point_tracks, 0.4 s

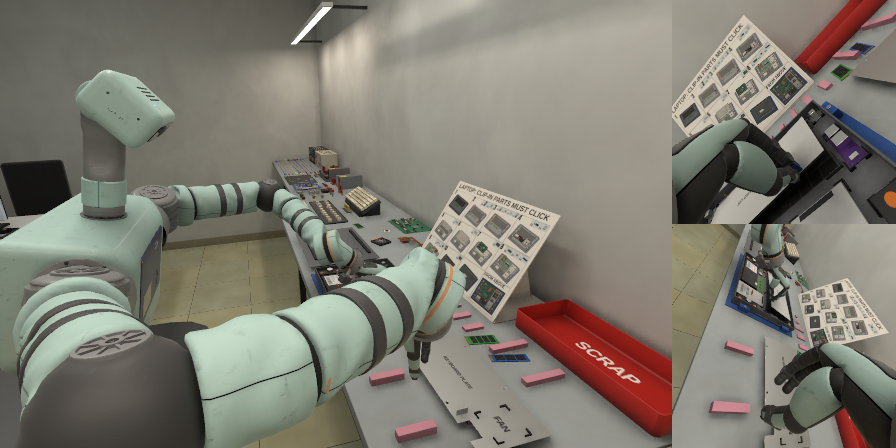R 119 206 540, 3 95 32, 33 -31 89, 25, tips 13 20 104, 18 59 105, 3 58 105. L 119 187 939, 24 90 36, -92 32 -20, 0, tips 12 -35 103, 18 -42 105, 3 -44 104. Base. Camera 534, -3 -95 -32
0: (419.0, 290.1, 0.501)
1: (413.3, 372.3, 0.520)
2: (417.6, 352.4, 0.560)
3: (0.013, 0.020, 0.104)
4: (0.018, 0.059, 0.105)
5: (0.003, 0.058, 0.105)
10: (371.8, 255.0, 0.897)
11: (377.8, 297.0, 0.937)
12: (384.8, 294.2, 0.941)
13: (0.012, -0.035, 0.103)
14: (0.018, -0.042, 0.105)
15: (0.003, -0.044, 0.104)
base: (0.000, 0.000, 0.000)

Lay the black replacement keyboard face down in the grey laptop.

0: (418.9, 290.1, 0.501)
1: (413.3, 372.3, 0.519)
2: (417.5, 352.4, 0.560)
3: (0.013, 0.021, 0.104)
4: (0.018, 0.058, 0.105)
10: (371.6, 257.3, 0.898)
11: (378.3, 298.5, 0.941)
12: (385.2, 295.5, 0.945)
13: (0.020, -0.076, 0.072)
14: (0.014, -0.007, 0.078)
15: (0.005, -0.028, 0.093)
